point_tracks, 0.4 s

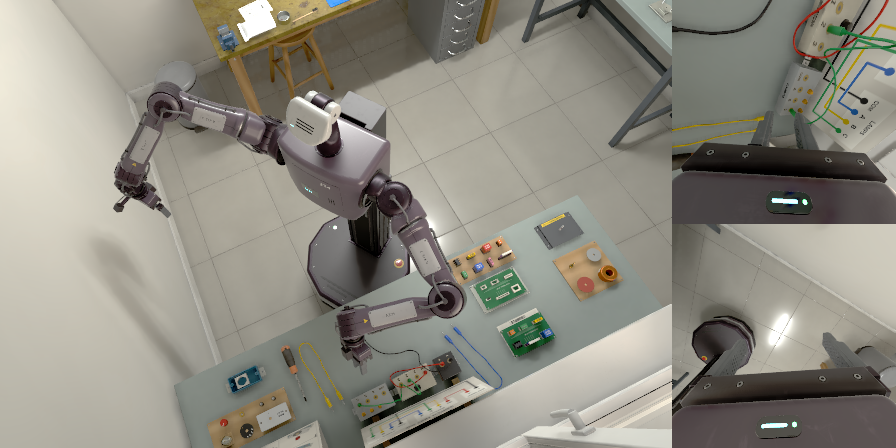R -666 -64 1744, 9 38 92, -84 -47 28, 110. L 79 465 1538, 17 82 55, 54 39 -75, 30. Base. Camera 1729, -9 -39 -92
0: (139.1, 191.1, 1.634)
1: (167.5, 213.8, 1.726)
2: (141.8, 197.7, 1.762)
10: (353.6, 340.9, 1.472)
11: (363.6, 370.7, 1.520)
12: (354.8, 361.3, 1.557)
base: (0.000, 0.000, 0.000)

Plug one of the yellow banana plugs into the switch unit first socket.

0: (139.1, 191.2, 1.634)
1: (167.5, 213.9, 1.726)
2: (141.7, 197.7, 1.762)
10: (341.6, 348.7, 1.466)
11: (354.2, 373.4, 1.529)
12: (339.7, 370.6, 1.545)
